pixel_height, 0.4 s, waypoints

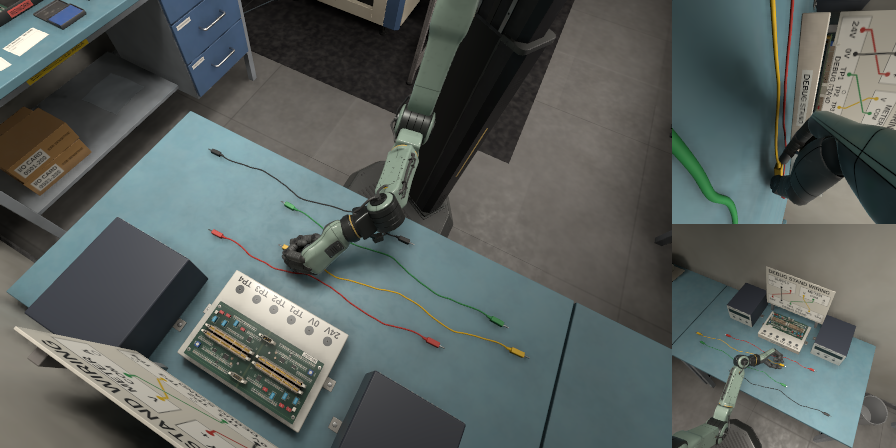R -79 802 314, -76 55 35, -41 0 -91, 10, tips 20 36 148, 21 77 150, 8 52 90, -14 48 80. Base. Camera 816, 4 90 44, 100 -4 0

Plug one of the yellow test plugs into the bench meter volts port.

R291249012500499500490t501509498i501493498m500500496r500500497 B500500500
